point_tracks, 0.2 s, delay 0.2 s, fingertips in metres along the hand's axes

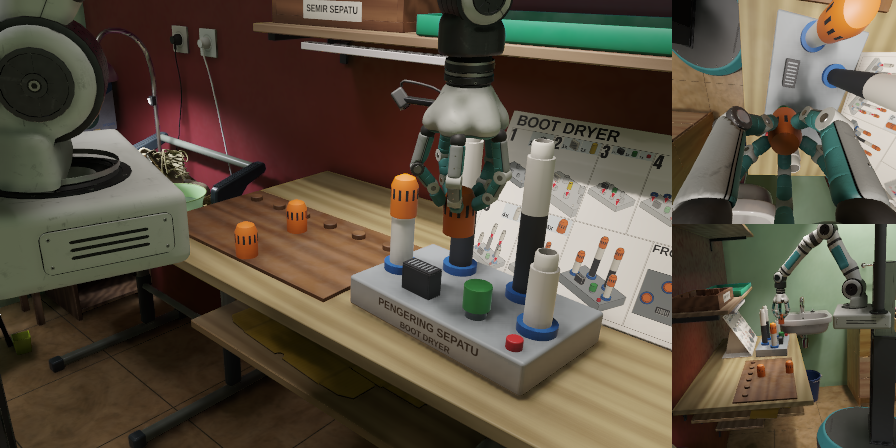R 164 -36 820, 2 91 41, 100 0 -5, 35, tips 0 -25 146, 25 -8 146, 16 21 145, -14 20 145, -23 -7 145. Base. Camera 1254, 1 -93 -37
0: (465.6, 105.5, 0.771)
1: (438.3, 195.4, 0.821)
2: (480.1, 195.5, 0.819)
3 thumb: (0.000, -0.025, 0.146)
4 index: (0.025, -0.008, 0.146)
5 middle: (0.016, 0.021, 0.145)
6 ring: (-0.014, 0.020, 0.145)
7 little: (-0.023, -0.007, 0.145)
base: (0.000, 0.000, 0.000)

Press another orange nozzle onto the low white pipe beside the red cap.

0: (550.9, 102.8, 0.727)
1: (521.2, 198.3, 0.775)
2: (553.5, 199.0, 0.773)
3 thumb: (0.000, 0.004, 0.127)
4 index: (-0.015, 0.005, 0.115)
5 middle: (-0.009, -0.012, 0.115)
6 ring: (0.010, -0.013, 0.115)
7 little: (0.013, 0.005, 0.118)
